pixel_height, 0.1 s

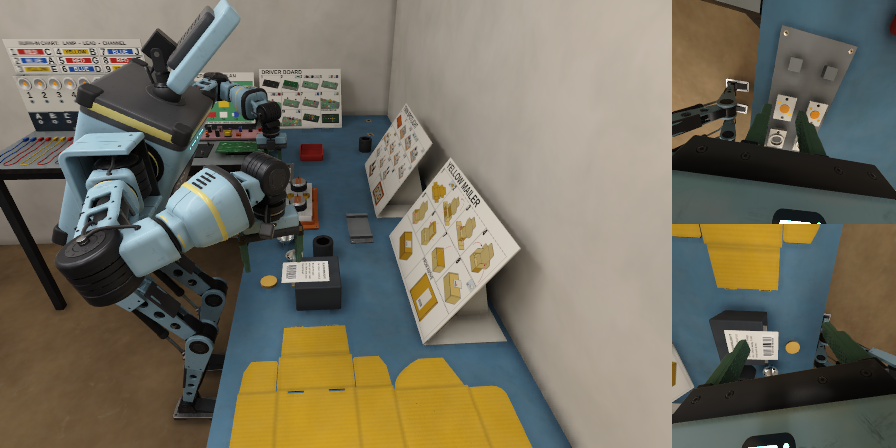R -132 532 665, -1 100 -1, -94 -1 -33, 102. L -241 653 1430, 2 100 0, 100 -2 6, 35. Base. Camera 700, 0 55 84, 100 -1 0

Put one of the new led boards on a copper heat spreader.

R272260167 L274166032500500500500 B500500500
